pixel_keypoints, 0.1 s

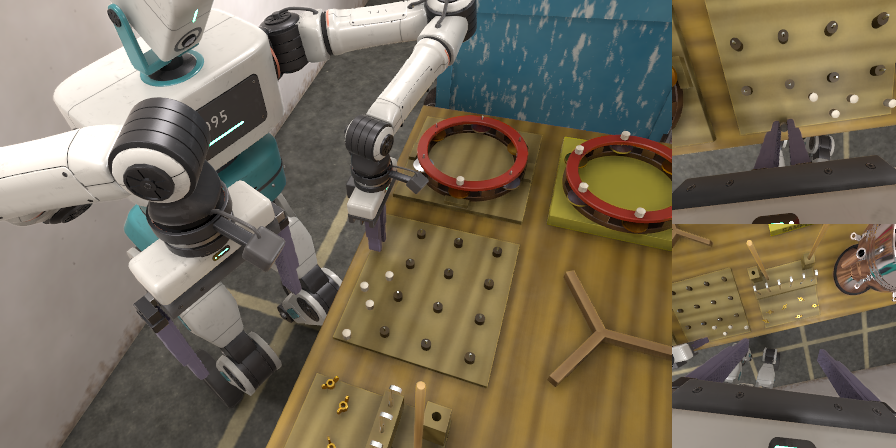R -102 110 580, 11 64 76, -69 60 -40, 128. L 81 31 1002, 11 64 76, -38 73 -57, 14. Base. Camera 820, -11 -64 -76

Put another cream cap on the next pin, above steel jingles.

R379552500 L538439473539511479543500472 B500500500
